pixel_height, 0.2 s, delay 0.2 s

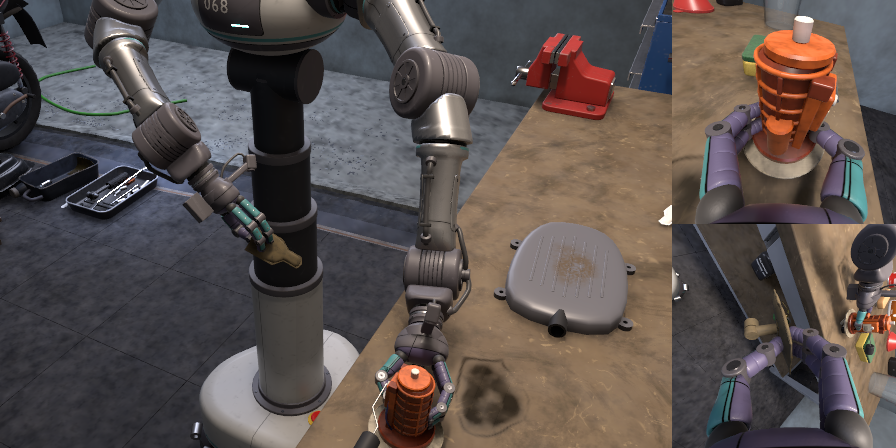R -96 462 667, 63 74 -24, 50 -62 -60, 1, tips 0 -5 94, 8 8 97, -8 7 97. L 76 514 440, -22 32 -92, -97 -5 22, 27, tips 0 20 95, 8 -19 96, -8 -19 96. Camera 555, 0 55 84, 100 0 0

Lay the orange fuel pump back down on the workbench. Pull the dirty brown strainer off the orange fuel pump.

R259241093500500500499t500527477i500469474m500469473 L410410041500500500505t500503499i500498500m500498500
